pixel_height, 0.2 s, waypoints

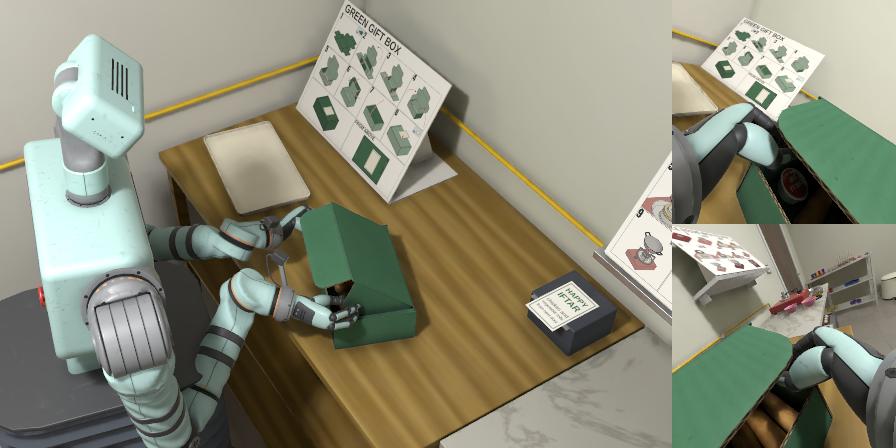R 14 1270 1119, 82 31 48, 50 0 -86, 0, tips 13 30 104, 17 42 105, 3 40 105. L -27 1273 1331, 94 30 -14, -15 1 -99, 0, tips 11 -29 104, 17 -42 105, 4 -41 105. Base. Camera 1372, -1 69 73, 100 2 0

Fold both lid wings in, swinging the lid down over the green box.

R353307100500498501500t499518493i499483491m502491494 L332227099500501501506t500503500i501498501m500497500 B500500500
